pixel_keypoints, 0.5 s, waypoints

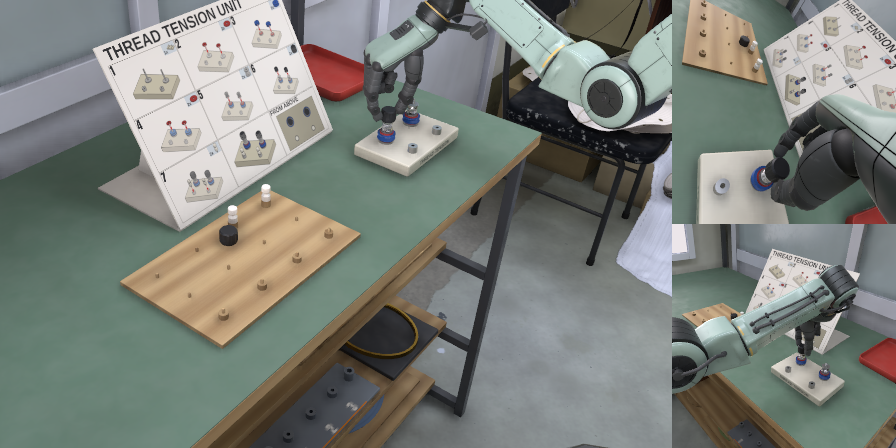R 97 -211 1357, -6 80 59, -96 12 -26, 16, tips 12 32 150, 29 81 151, 8 54 84, -13 51 75. Camera 721, 6 -80 -59

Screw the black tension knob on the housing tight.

R559234500557326499546327502t498516500i505483498m500500500r500500500
